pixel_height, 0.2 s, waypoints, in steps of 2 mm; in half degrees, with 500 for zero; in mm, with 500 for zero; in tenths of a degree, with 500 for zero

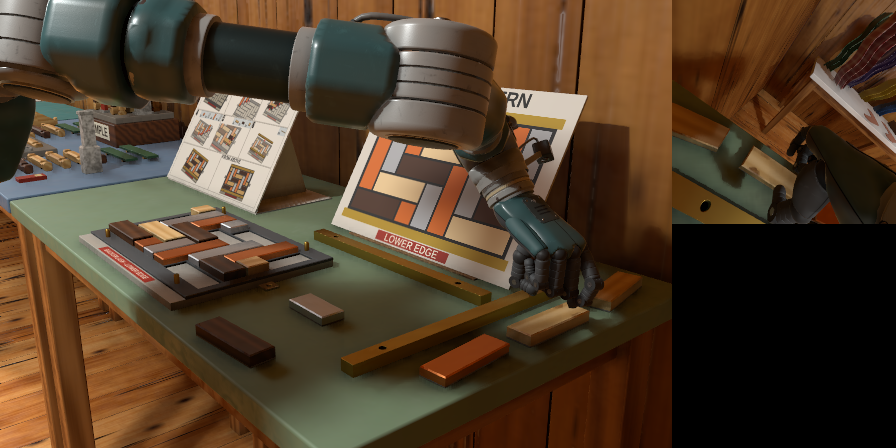R 261 347 794, 2 100 -2, 61 -3 -80, 27, tips 16 17 107, 16 76 108, 7 44 74, -10 40 65, -21 39 60. Base. Camera 1232, 0 29 96, 100 2 0

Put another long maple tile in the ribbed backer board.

R551306441500500500501t500500500i500499500m500499499r500500500l500500500
